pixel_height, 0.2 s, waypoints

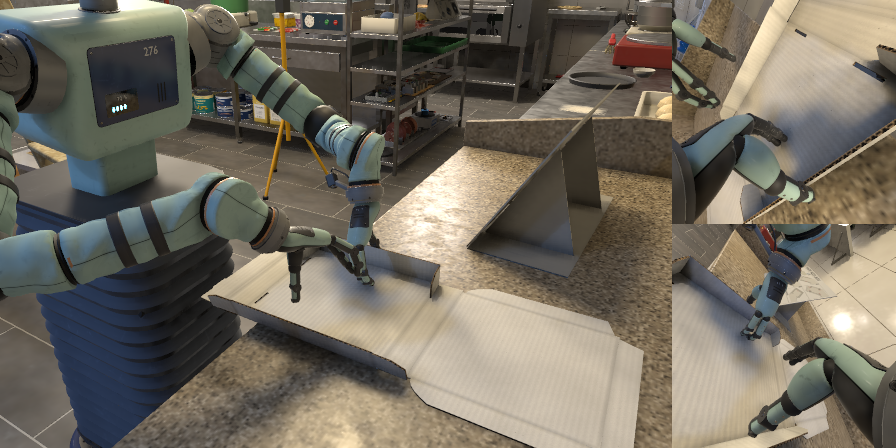R -21 433 662, 27 96 -3, 88 -23 41, 81, tips 13 -10 103, 18 87 105, 4 89 105. L 57 490 806, 33 93 16, 30 -26 92, 67, tips 13 3 104, 17 -75 106, 3 -79 105. Base. Camera 516, -1 45 89, 100 1 0

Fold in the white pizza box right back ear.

R344293084506516494500t500500500i500501500m500500500 L370269015502500500496t503489501i504487498m500499500 B500500500
